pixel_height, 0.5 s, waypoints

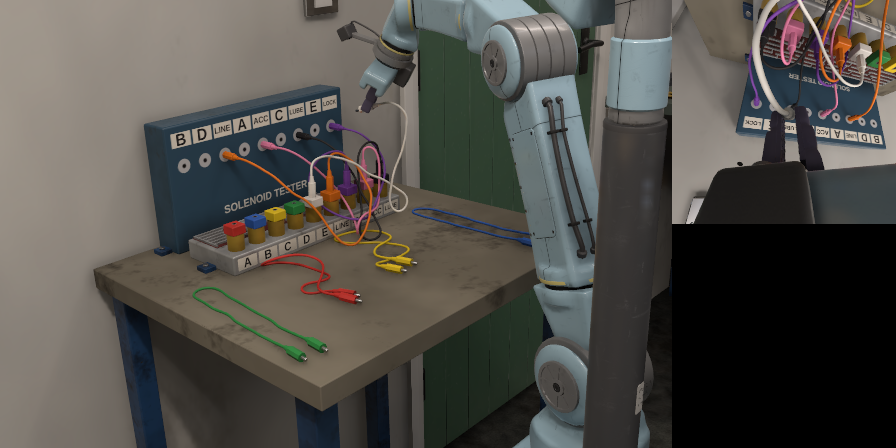R 45 284 1384, -40 86 33, -34 19 -92, 11. Camera 504, -2 34 94, 100 5 0

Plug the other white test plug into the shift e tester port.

R336123168498546539489
